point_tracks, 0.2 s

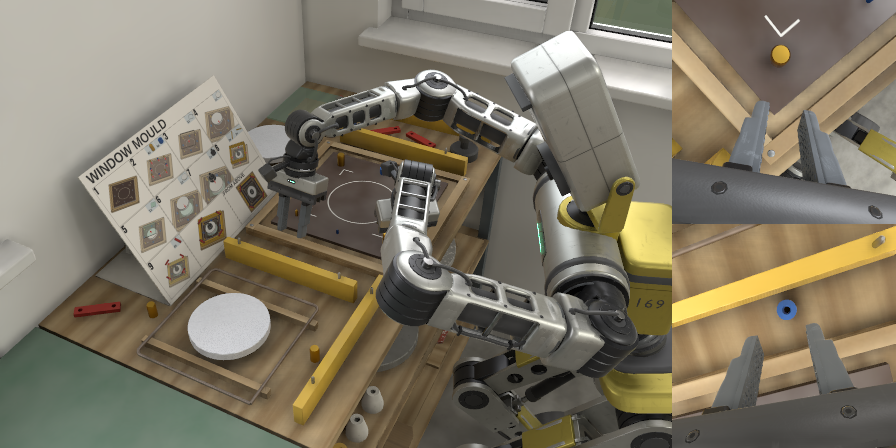R -89 7 1412, -14 91 40, -85 -32 43, 37. L 127 29 1384, -5 51 86, 98 -13 13, 26. Base. Camera 1773, -2 -77 -64
0: (298.2, 171.1, 1.365)
1: (302.8, 231.2, 1.400)
2: (279.6, 222.2, 1.425)
10: (407.2, 205.7, 1.281)
11: (410.3, 236.2, 1.387)
12: (387.8, 239.2, 1.381)
base: (0.000, 0.000, 0.000)

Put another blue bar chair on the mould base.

0: (290.3, 180.8, 1.360)
1: (295.9, 241.0, 1.394)
2: (271.4, 232.8, 1.415)
10: (407.2, 205.5, 1.281)
11: (410.3, 236.0, 1.387)
12: (387.8, 239.1, 1.381)
